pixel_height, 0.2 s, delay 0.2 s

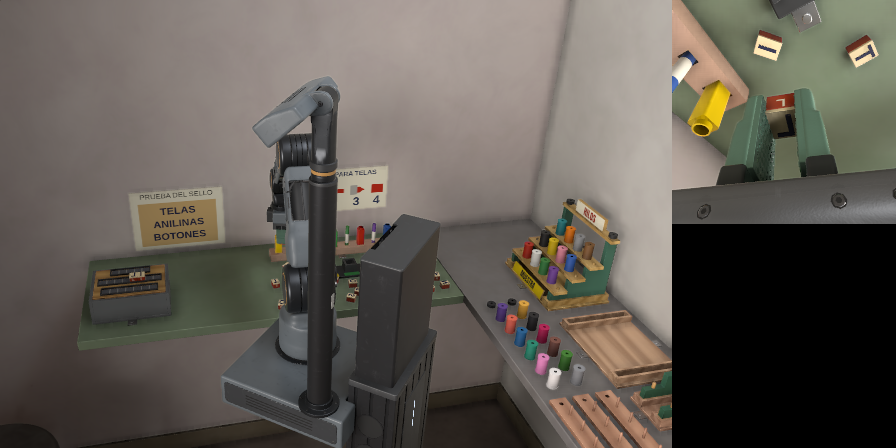R -131 974 1747, 0 100 -1, -4 -1 -100, 18. Base. Camera 1095, 1 47 88, 100 -3 0

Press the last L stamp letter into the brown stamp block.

R243242121500442501482 B500500500
